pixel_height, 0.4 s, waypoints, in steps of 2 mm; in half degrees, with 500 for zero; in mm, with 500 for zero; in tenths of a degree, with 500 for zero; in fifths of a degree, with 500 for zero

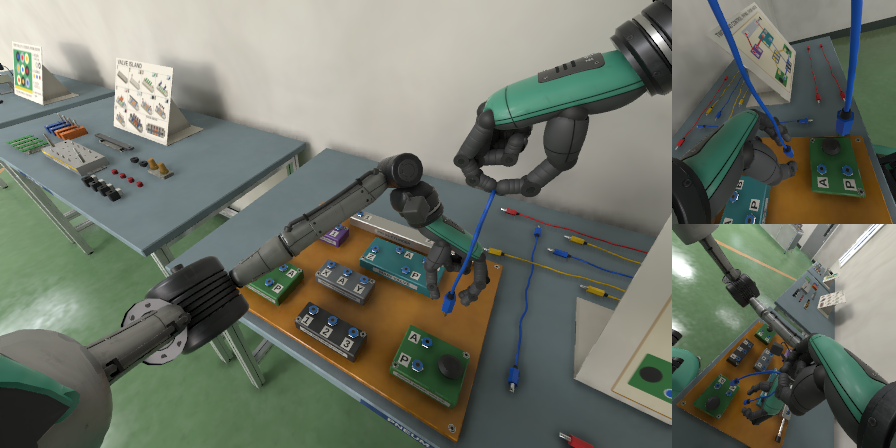R 159 182 252, -5 100 2, -89 -6 46, 0, tips 18 39 107, 19 52 108, 6 45 63, -10 43 56, -22 42 51. L 178 409 281, -5 94 -34, -99 0 14, 31, tips 15 -24 124, 24 -69 125, 7 -70 125, -10 -40 66, -21 -39 60. Base. Head 18 36. Camera 1335, -2 66 75, 100 3 0

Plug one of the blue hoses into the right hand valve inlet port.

R489191576500501500500t501508495i501494496m500500500r500500500l501500500 L451293463500500500486t500493500i500508500m500508500r500500500l500500500 B500500500
